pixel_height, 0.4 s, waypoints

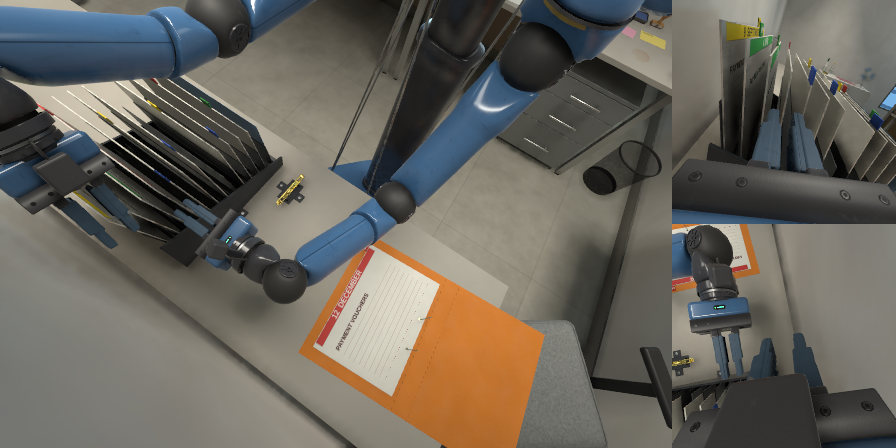R -253 409 144, 37 82 -44, -59 -16 -79, 22. L -214 525 226, -82 5 56, 55 -17 82, 13. Base. Camera 760, 10 92 37, 99 -11 0

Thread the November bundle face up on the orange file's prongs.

R116229352500500500500 L157189231 B500500500
